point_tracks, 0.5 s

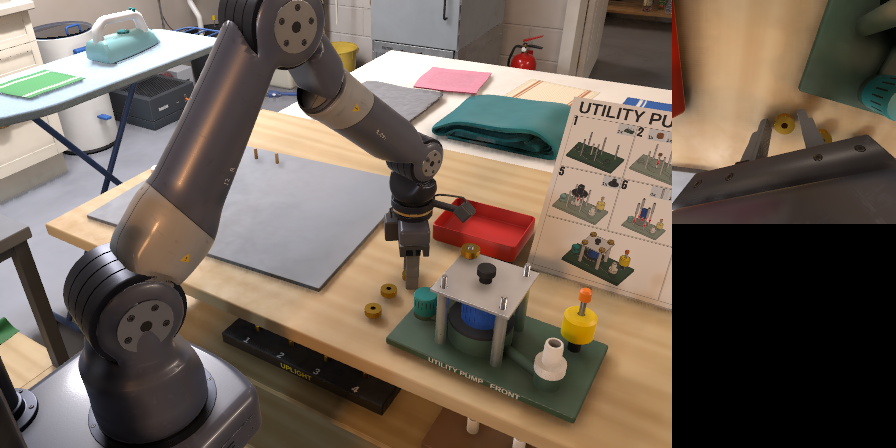R 128 85 1062, 4 85 53, -3 53 -85, 40. Base. Camera 651, -4 -85 -53
0: (411.6, 212.6, 0.998)
1: (408.6, 262.2, 1.087)
2: (411.2, 283.2, 1.036)
base: (0.000, 0.000, 0.000)

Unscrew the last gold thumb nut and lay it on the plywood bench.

0: (423.7, 171.8, 0.939)
1: (428.7, 229.1, 1.024)
2: (413.1, 247.2, 0.981)
